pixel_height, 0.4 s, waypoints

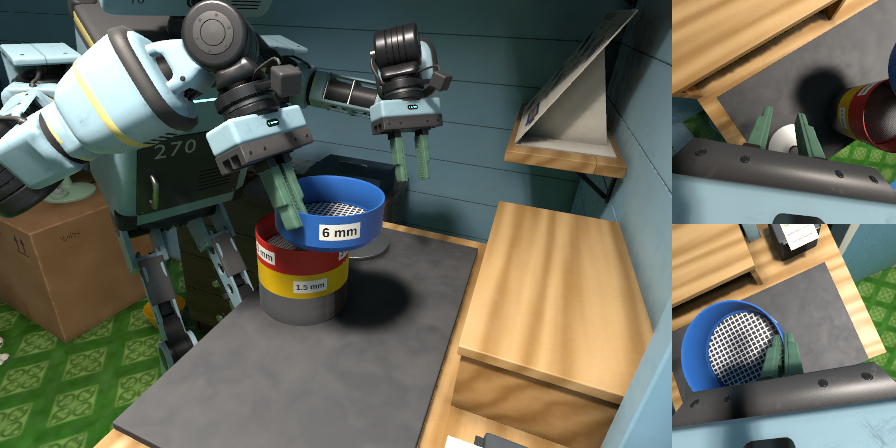R -41 221 450, 39 87 -29, -58 -2 -82, 4. L 137 251 689, 16 91 -39, -93 0 -37, 32. Camera 437, 1 45 89, 100 -3 0

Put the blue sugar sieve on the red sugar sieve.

R272204205501496500496 L412173186
